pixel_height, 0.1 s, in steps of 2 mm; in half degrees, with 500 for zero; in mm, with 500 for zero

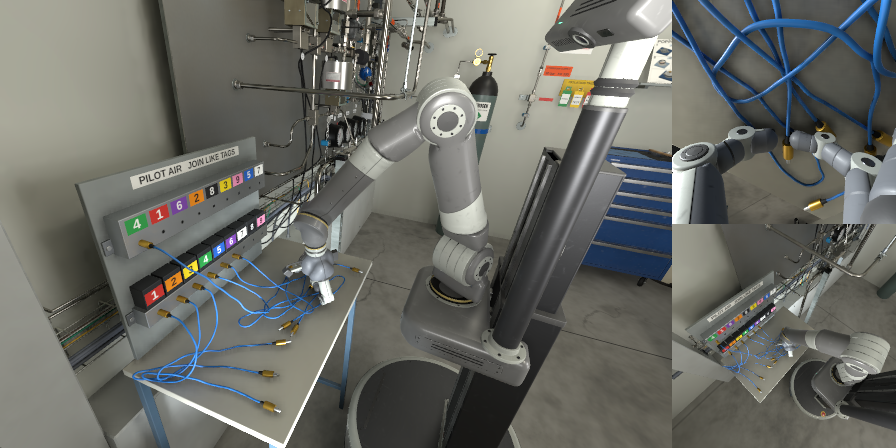R -14 617 744, 9 99 14, -44 -9 90, 12, tips 0 -19 157, 30 125 157, 0 17 160, -30 120 161. Camera 1353, 3 45 89, 100 -6 0

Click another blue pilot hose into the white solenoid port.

R319293368500500500501t500500500i500500500m500501500r500503497
